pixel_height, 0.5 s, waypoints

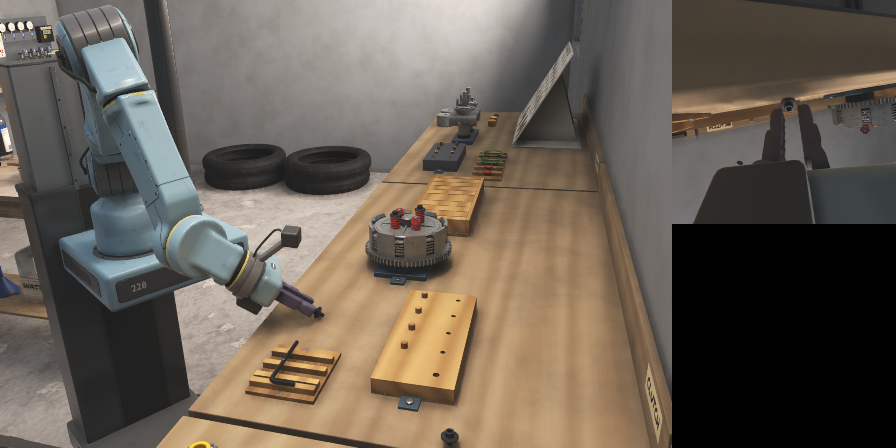R -67 437 821, 79 61 11, -14 0 99, 15. Base. Camera 460, -2 35 94, 100 5 0

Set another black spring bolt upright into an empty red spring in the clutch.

R309309016500500500500 B500500500
